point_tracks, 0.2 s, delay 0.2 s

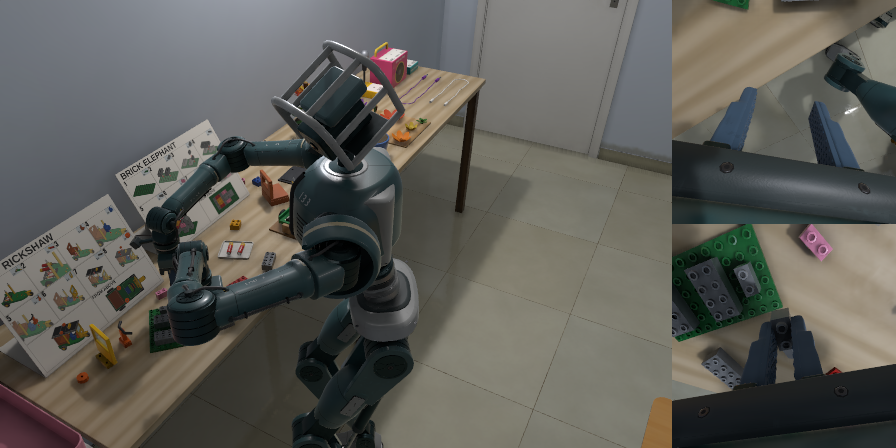R -443 160 1680, 2 81 58, -15 -58 80, 15. L -321 240 1496, 2 82 57, 97 -16 20, 50. Base. Camera 1194, -2 -81 -59
0: (166.8, 246.5, 1.610)
1: (174.2, 284.9, 1.666)
2: (175.0, 276.8, 1.694)
10: (197.1, 283.5, 1.427)
11: (218.5, 318.0, 1.503)
12: (189.9, 323.5, 1.489)
base: (0.000, 0.000, 0.000)

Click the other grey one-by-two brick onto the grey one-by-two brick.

0: (154.0, 263.5, 1.598)
1: (162.5, 299.7, 1.660)
2: (162.3, 294.9, 1.676)
10: (197.2, 283.5, 1.428)
11: (218.7, 318.0, 1.503)
12: (190.1, 323.5, 1.489)
